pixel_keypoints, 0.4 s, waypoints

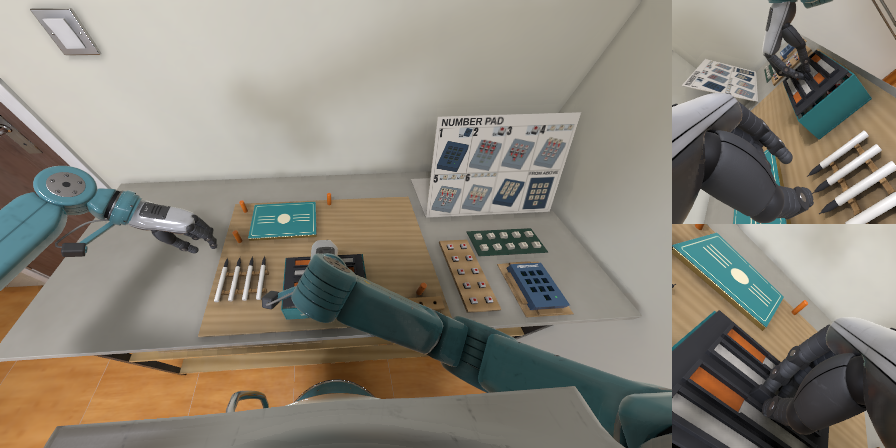R -26 112 528, 2 59 81, 0 -81 59, 1, tips 15 38 124, 24 53 125, 6 55 124. L -298 50 522, 20 59 78, -97 22 8, 17, tips 15 -25 125, 15 -70 125, 6 -43 74. Base. Camera 1392, 0 -62 -78

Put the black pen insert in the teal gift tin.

R484533504488577507488569499t503514495i498493497m499493496 L326482500358536501376529500t500500499i500500500m500500500 B500500500
